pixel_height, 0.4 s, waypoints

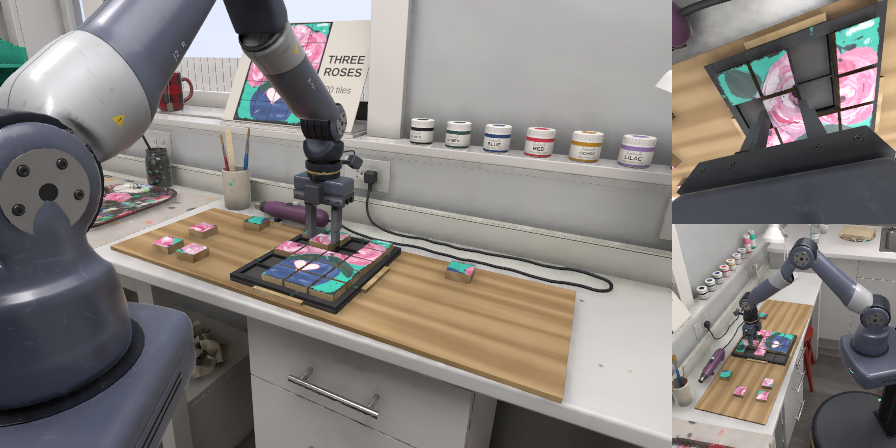R -21 329 812, 0 100 1, 86 0 -50, 44. Base. Camera 381, 0 35 94, 100 -1 0

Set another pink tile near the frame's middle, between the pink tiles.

R323235049500500500490 B500500500
